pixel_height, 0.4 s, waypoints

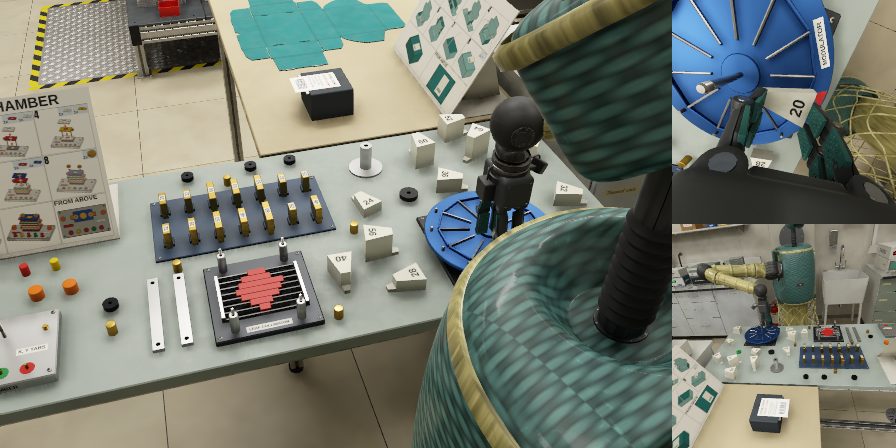R 279 810 933, 0 100 -1, 26 -1 -97, 52. Base. Camera 899, -1 64 77, 100 1 0

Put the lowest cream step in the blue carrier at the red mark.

R498235086500501499490 B500500500
